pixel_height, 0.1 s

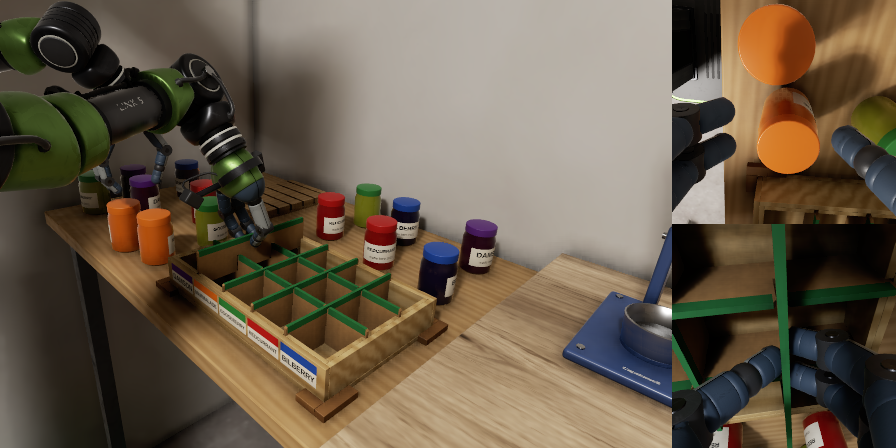R -118 294 650, 12 95 29, -75 -11 66, 0, tips 0 -7 144, 12 8 146, -12 7 146. L -333 239 746, 0 100 1, 69 0 72, 56, tips 0 37 145, 12 -36 146, -12 -36 147. Base. Camera 380, 2 38 93, 100 -5 0

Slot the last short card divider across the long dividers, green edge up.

R251240079500500500500t500522488i500479489m500478488 L135179141500500500501t500500500i500500500m500499500 B500500500
